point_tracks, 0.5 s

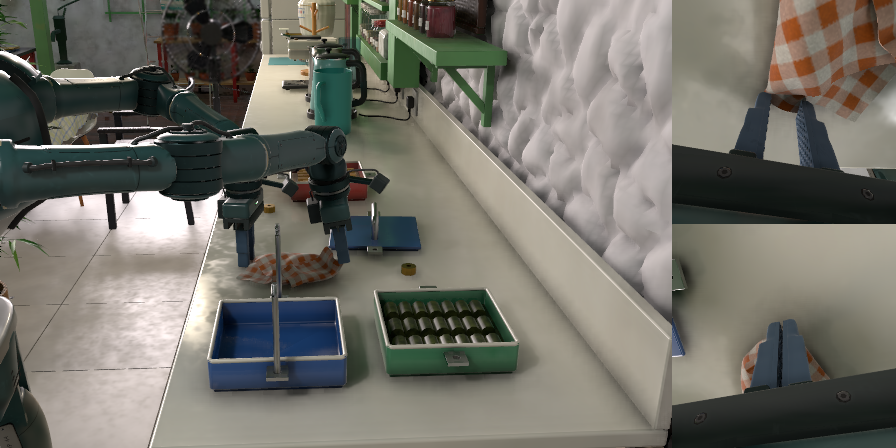R 13 54 1286, 16 88 45, 7 44 -89, 1. L -166 61 1354, 0 94 34, -15 33 -93, 24. Base. Camera 534, 0 -94 -34
0: (331.0, 192.5, 1.232)
1: (341.7, 251.0, 1.295)
2: (342.6, 256.9, 1.276)
10: (242.3, 193.8, 1.313)
11: (242.1, 260.4, 1.333)
12: (248.4, 251.4, 1.374)
base: (0.000, 0.000, 0.000)

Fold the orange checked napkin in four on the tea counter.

0: (331.0, 192.6, 1.232)
1: (341.7, 251.3, 1.295)
2: (342.6, 256.8, 1.277)
10: (242.4, 198.3, 1.316)
11: (242.7, 263.6, 1.340)
12: (247.5, 256.6, 1.372)
